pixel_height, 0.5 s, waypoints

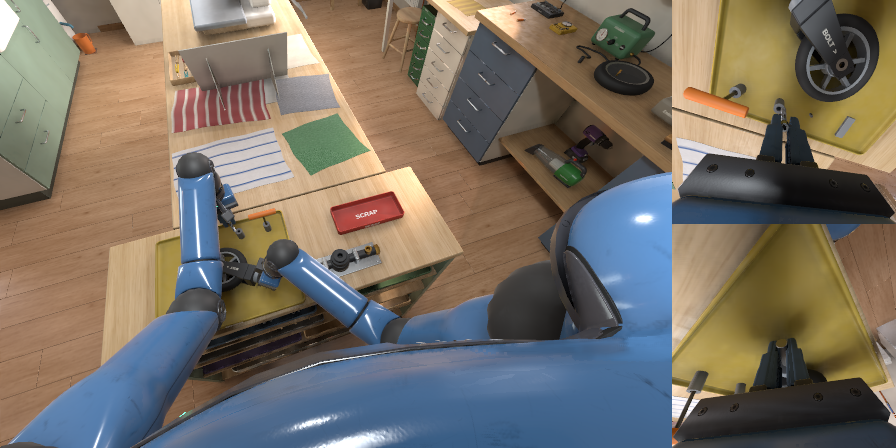R -203 803 293, -37 93 9, -22 0 -98, 13. L -317 708 437, 0 100 1, -88 0 -48, 11. Base. Camera 840, 0 86 51, 100 0 0

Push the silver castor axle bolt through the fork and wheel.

R266278037500500500487 L220233135499376499489 B500500500
